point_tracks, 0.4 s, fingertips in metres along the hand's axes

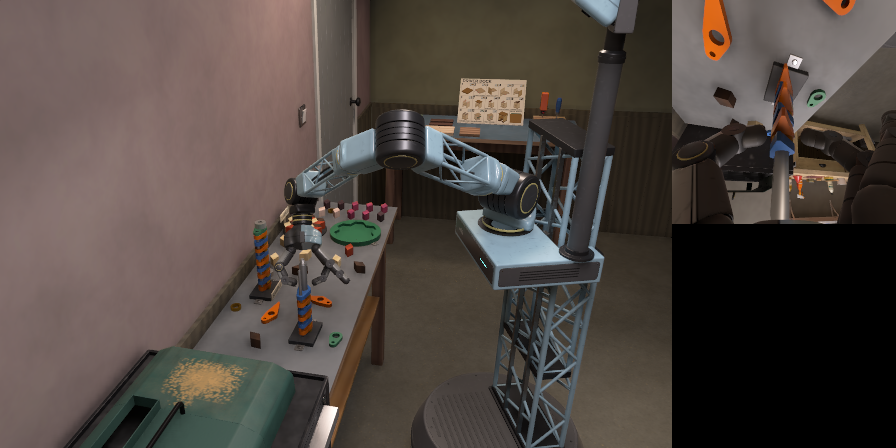R -92 179 1665, 4 99 -12, 100 -4 2, 41, tips 0 -33 158, 30 123 158, 0 31 160, -30 121 161. Base. Camera 1017, -2 -90 -43
0: (302.2, 243.2, 1.680)
1: (293.3, 284.4, 1.665)
2: (314.0, 283.5, 1.666)
3 thumb: (0.000, -0.033, 0.158)
4 index: (0.030, 0.123, 0.158)
5 middle: (0.000, 0.031, 0.160)
6 ring: (-0.030, 0.121, 0.161)
base: (0.000, 0.000, 0.000)

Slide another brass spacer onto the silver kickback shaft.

0: (301.2, 230.4, 1.771)
1: (296.1, 269.9, 1.759)
2: (315.4, 267.5, 1.769)
4 index: (0.030, 0.125, 0.157)
5 middle: (0.000, 0.031, 0.159)
6 ring: (-0.030, 0.125, 0.157)
